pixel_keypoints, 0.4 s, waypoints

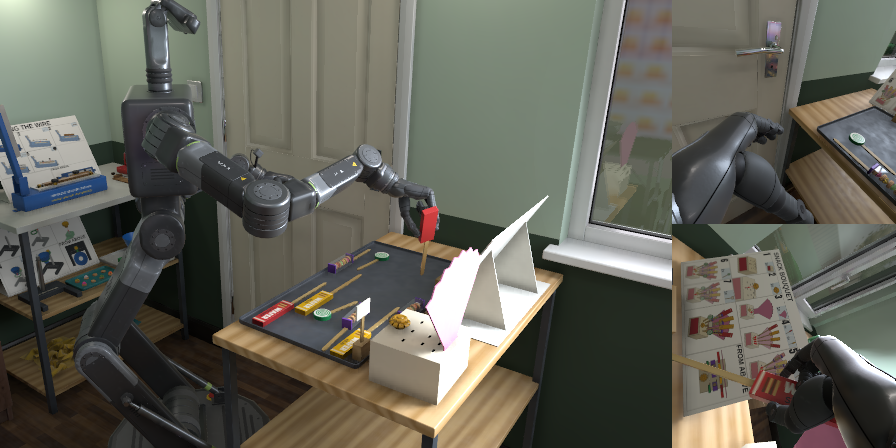R 219 10 1518, 30 95 1, 94 -30 17, 19, tips 16 23 125, 15 71 125, 6 43 69, -10 41 61, -22 40 55. L -132 -72 2046, 52 83 -19, -74 32 -60, 96, tips 15 12 123, 21 -106 124, 4 -106 125, -13 -107 122, -28 -104 102. Base. Camera 789, 2 -94 -35

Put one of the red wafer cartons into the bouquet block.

R583423463602492445609489450t500504499i500496499m500500500r500500500l500500500 L441421500 B500500500
